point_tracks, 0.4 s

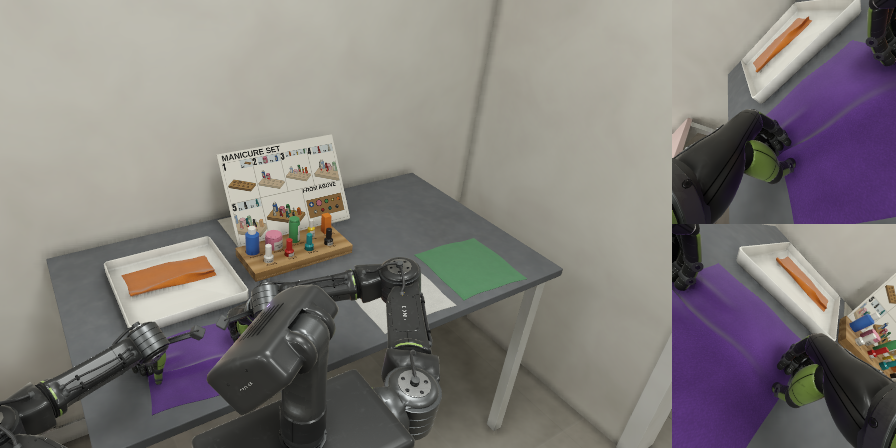R -233 295 1337, -4 86 51, -61 -42 67, 20, tips 15 29 124, 21 65 125, 4 64 125, -13 65 122, -28 67 109. L -412 345 1238, -5 86 52, 44 48 -75, 19, tips 15 -30 124, 21 -64 125, 4 -64 125, -13 -65 122, -28 -66 109. Base. Camera 967, 5 -86 -51
0: (238.8, 303.9, 1.276)
1: (245.1, 346.4, 1.323)
2: (237.2, 337.3, 1.350)
3: (0.015, 0.029, 0.124)
4: (0.021, 0.065, 0.125)
5: (0.004, 0.064, 0.125)
6: (-0.013, 0.065, 0.122)
7: (-0.028, 0.067, 0.109)
10: (149.6, 333.9, 1.176)
11: (157.7, 378.9, 1.223)
12: (154.4, 367.2, 1.253)
13: (0.015, -0.030, 0.124)
14: (0.021, -0.064, 0.125)
15: (0.004, -0.064, 0.125)
16: (-0.013, -0.065, 0.122)
17: (-0.028, -0.066, 0.109)
base: (0.000, 0.000, 0.000)

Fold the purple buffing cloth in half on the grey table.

0: (238.9, 303.0, 1.273)
1: (245.2, 345.6, 1.321)
2: (237.3, 336.4, 1.347)
3: (0.015, 0.030, 0.124)
10: (149.8, 333.9, 1.177)
11: (157.6, 377.9, 1.226)
12: (154.9, 368.1, 1.251)
13: (0.015, -0.033, 0.124)
14: (0.021, -0.060, 0.125)
15: (0.004, -0.061, 0.125)
16: (-0.013, -0.059, 0.122)
17: (-0.028, -0.062, 0.109)
